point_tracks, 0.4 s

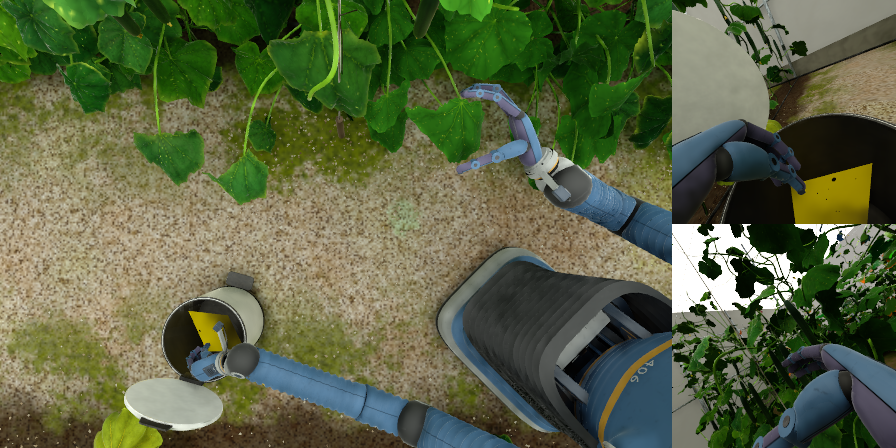R 241 -171 879, -100 -3 0, 3 -97 -26, 116, tips 15 -27 139, 23 111 142, 6 111 142, -11 111 137. L -389 368 1380, -32 -12 94, 78 -59 19, 8, tips 15 -26 144, 24 -50 142, 6 -49 142, -11 -48 137. Camera 1722, 0 -3 -100
0: (529.0, 133.1, 0.880)
1: (461.1, 167.8, 0.897)
2: (468.2, 93.5, 0.862)
3: (0.015, -0.027, 0.139)
4: (0.023, 0.111, 0.142)
5: (0.006, 0.111, 0.142)
6: (-0.011, 0.111, 0.137)
10: (204.4, 365.8, 1.267)
11: (206.0, 346.0, 1.382)
12: (197.9, 352.2, 1.377)
13: (0.015, -0.026, 0.144)
14: (0.024, -0.050, 0.142)
15: (0.006, -0.049, 0.142)
16: (-0.011, -0.048, 0.137)

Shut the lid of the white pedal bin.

0: (528.9, 133.1, 0.880)
1: (461.1, 167.8, 0.897)
2: (468.2, 93.5, 0.862)
10: (198.4, 377.6, 1.163)
11: (204.1, 350.0, 1.280)
12: (185.0, 365.8, 1.268)
13: (0.015, -0.008, 0.143)
14: (0.023, -0.070, 0.142)
15: (0.006, -0.070, 0.142)
16: (-0.011, -0.067, 0.137)
